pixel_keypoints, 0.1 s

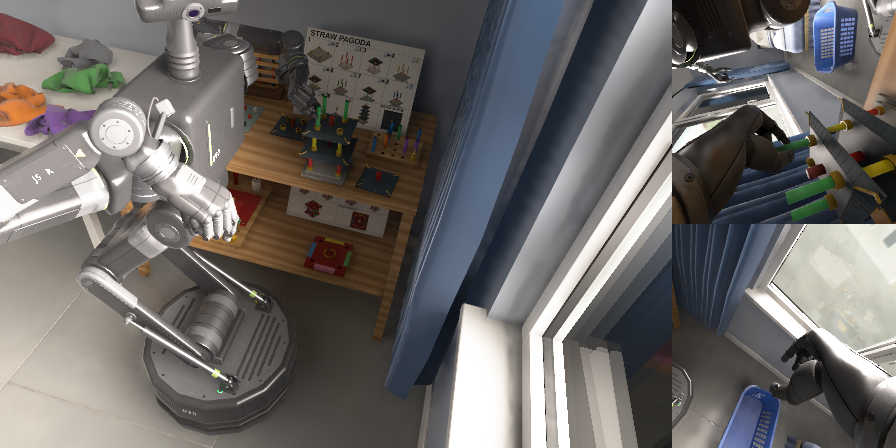R -207 13 816, -8 71 70, 98 16 -6, 23, tips 15 20 125, 15 73 125, 7 44 74, -10 40 66, -22 39 59. L -55 -322 1434, 68 72 12, 49 -57 66, 1, tips 15 -36 124, 16 -58 126, 6 -44 65, -10 -42 58, -22 -41 52. Base. Camera 1757, 8 -71 -70

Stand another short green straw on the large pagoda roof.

R367426500362507500387514500t500500500i500500500m500500500r500500500l500500500 L452289502481334500479337504t500498500i500502500m500500500r500500500l501501501 B500500500
